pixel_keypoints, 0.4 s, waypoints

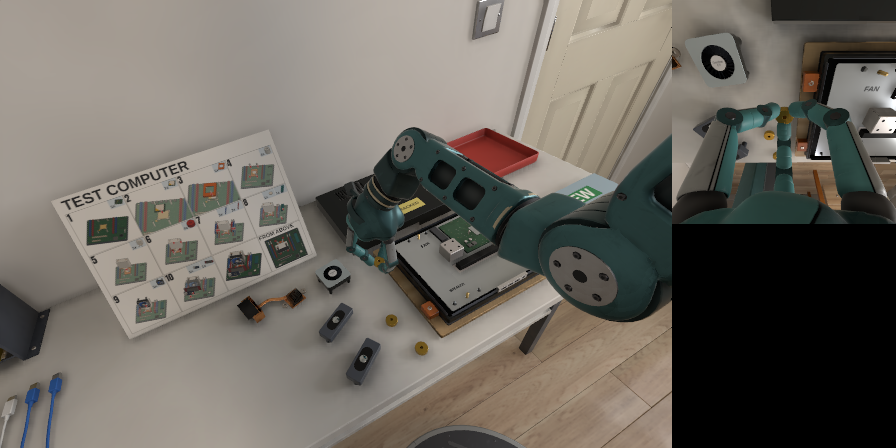R 83 70 637, 13 73 67, 99 -5 -14, 14, tips 0 -14 151, 13 8 152, -15 8 152. Base. Camera 559, -13 -73 -67

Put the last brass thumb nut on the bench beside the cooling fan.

R529529536527589530538588533t500520489i473486482m528484480 B500500500
